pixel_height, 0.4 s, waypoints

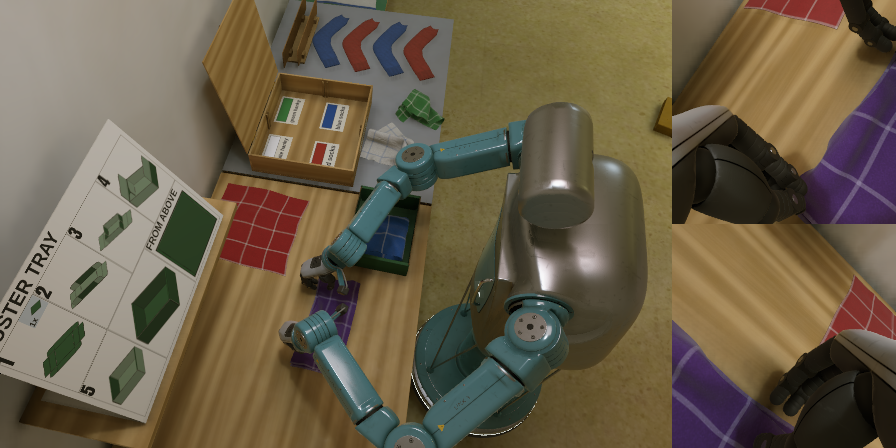R -41 1221 552, 19 98 -5, -95 20 25, 27, tips 15 27 124, 21 68 125, 4 69 125. L -77 1183 373, 24 96 -13, 84 -28 -46, 0, tips 14 -42 124, 22 -51 126, 4 -54 125. Base. Camera 1256, 0 85 52, 100 0 0

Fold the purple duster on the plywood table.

R320287022500500500504t500497500i500502500m500501500 L304347073500500500501t501497499i500502499m500500500 B500500500
